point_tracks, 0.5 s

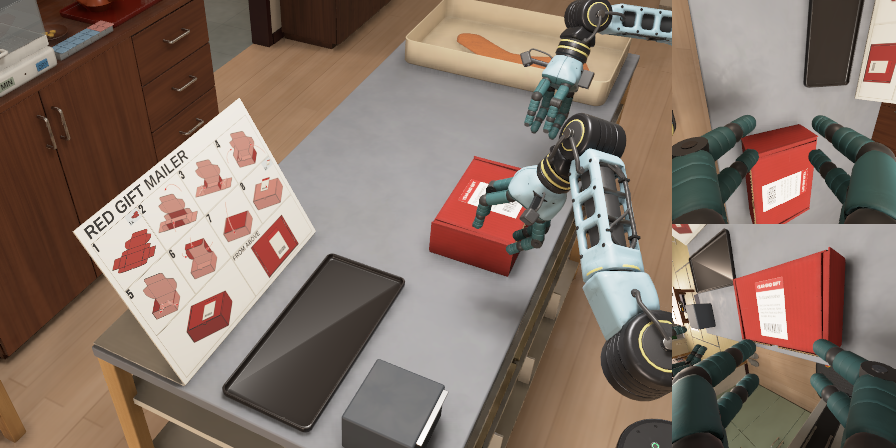R 394 -188 1371, -36 93 11, 42 6 91, 51, tips 19 -33 131, 19 34 131, -19 34 131, -19 -33 131. L 264 6 1152, -41 55 73, -79 -61 2, 50, tips 19 33 131, 19 -33 131, -19 -33 131, -19 33 131. Base. Camera 1764, -1 -77 -64
0: (565.8, 65.5, 1.359)
1: (537.9, 121.5, 1.339)
2: (543.7, 128.3, 1.404)
3: (0.019, -0.033, 0.131)
4: (0.019, 0.034, 0.131)
5: (-0.019, 0.034, 0.131)
6: (-0.019, -0.033, 0.131)
10: (545.5, 183.0, 1.064)
11: (481.7, 213.6, 1.153)
12: (516.1, 240.2, 1.151)
13: (0.019, 0.033, 0.131)
14: (0.019, -0.033, 0.131)
15: (-0.019, -0.033, 0.131)
16: (-0.019, 0.033, 0.131)
base: (0.000, 0.000, 0.000)

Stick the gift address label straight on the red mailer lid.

0: (584.8, 35.6, 1.382)
1: (558.2, 90.5, 1.363)
2: (563.0, 98.4, 1.426)
5: (-0.019, 0.033, 0.131)
10: (545.8, 182.7, 1.065)
11: (481.9, 213.3, 1.153)
12: (516.4, 239.9, 1.152)
